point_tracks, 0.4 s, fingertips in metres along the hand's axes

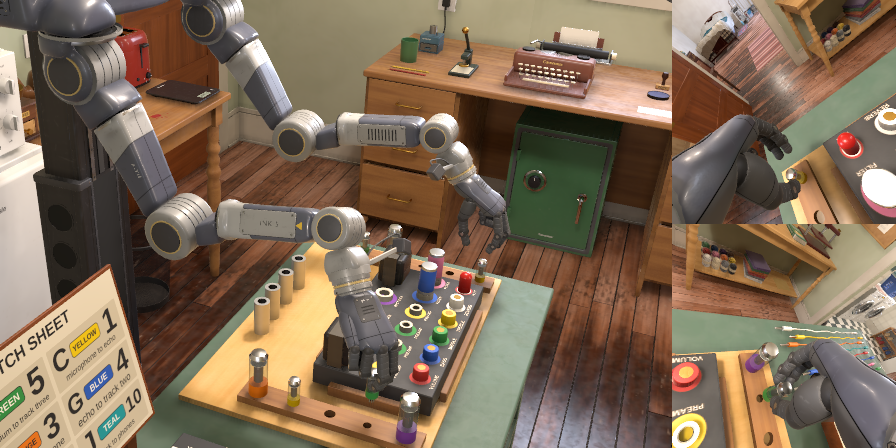R 58 236 1287, -5 89 46, 45 43 -78, 14, tips 15 31 124, 24 61 125, 6 60 125, -10 41 63, -21 39 57. L 288 38 1676, -6 89 46, -92 -23 32, 34, tips 14 -22 125, 24 -71 125, 7 -71 125, -10 -40 65, -21 -38 59. Base. Camera 1754, 6 -89 -46
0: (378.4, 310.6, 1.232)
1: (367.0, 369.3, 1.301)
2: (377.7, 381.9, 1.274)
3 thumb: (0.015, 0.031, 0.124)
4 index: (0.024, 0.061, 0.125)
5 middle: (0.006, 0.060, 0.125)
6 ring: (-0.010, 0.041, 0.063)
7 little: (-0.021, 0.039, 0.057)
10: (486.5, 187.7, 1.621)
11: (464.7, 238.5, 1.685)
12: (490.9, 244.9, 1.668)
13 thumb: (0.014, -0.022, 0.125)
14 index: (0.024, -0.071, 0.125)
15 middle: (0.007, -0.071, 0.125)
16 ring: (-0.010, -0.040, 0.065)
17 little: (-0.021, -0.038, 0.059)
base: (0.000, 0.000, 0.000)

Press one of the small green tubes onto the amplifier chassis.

0: (391.5, 271.6, 1.281)
1: (380.6, 332.9, 1.343)
2: (389.4, 338.7, 1.330)
3 thumb: (0.016, 0.041, 0.121)
4 index: (0.023, 0.055, 0.124)
5 middle: (0.006, 0.056, 0.123)
6 ring: (-0.010, 0.041, 0.058)
7 little: (-0.021, 0.040, 0.053)
10: (492.3, 195.2, 1.648)
11: (471.1, 245.2, 1.710)
12: (497.0, 251.1, 1.694)
16 ring: (-0.010, -0.040, 0.066)
17 little: (-0.021, -0.039, 0.059)
